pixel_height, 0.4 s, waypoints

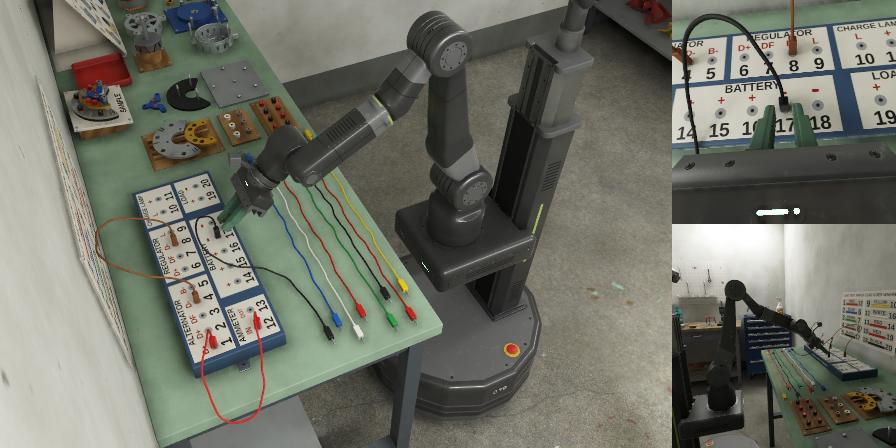R -256 1068 984, -66 70 -29, -41 0 91, 19. Base. Camera 1146, -1 74 67, 100 1 0

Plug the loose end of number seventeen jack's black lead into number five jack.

R250202139492515479500 B500500500
